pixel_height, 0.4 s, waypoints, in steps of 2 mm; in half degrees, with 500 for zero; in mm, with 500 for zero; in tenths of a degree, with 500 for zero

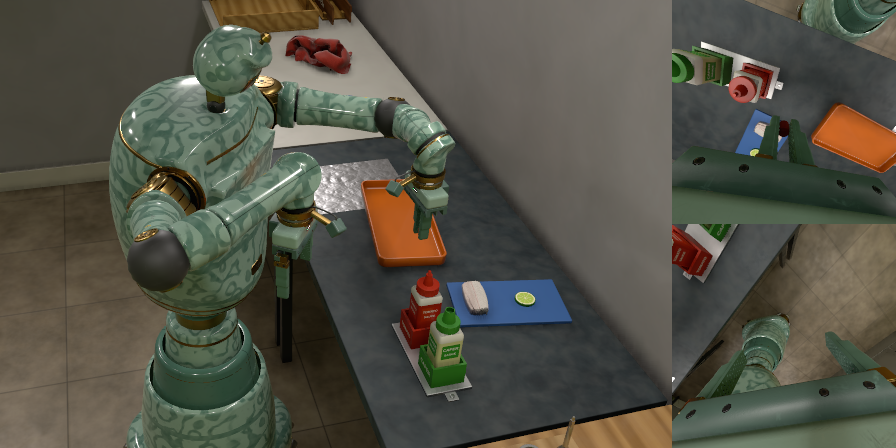R -43 928 1166, 0 100 -1, -31 -1 -95, 110. L 214 980 1383, 0 100 1, -35 -1 94, 14. Base. Camera 2053, 2 57 82, 100 -4 0

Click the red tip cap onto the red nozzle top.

R294271563500500500500 L430256531499500499486 B500500500
